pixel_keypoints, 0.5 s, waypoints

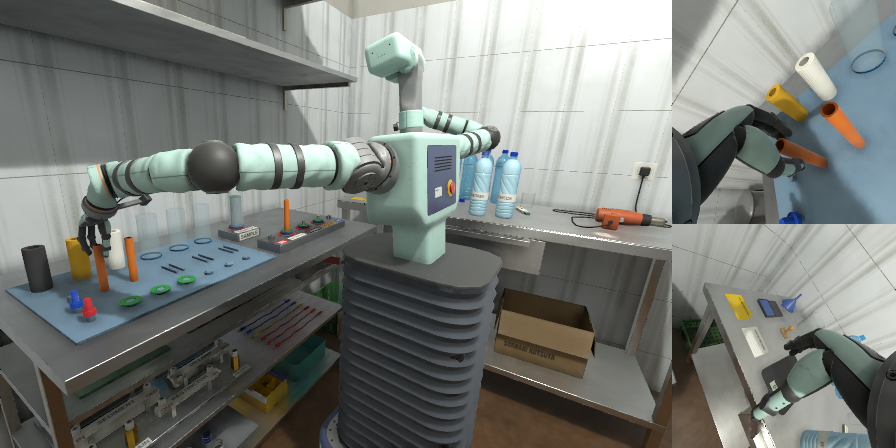R 312 -296 1429, -3 96 27, 11 -26 96, 81, tips 13 -10 103, 18 89 104, 3 90 105. L -567 65 768, -4 96 27, 93 13 -35, 34, tips 13 -16 105, 21 -62 105, 5 -63 106. Base. Camera 393, 3 -96 -26

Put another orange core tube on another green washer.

R571357500 L255465500269541503258537497t500494500i499505500m500507500 B500500500
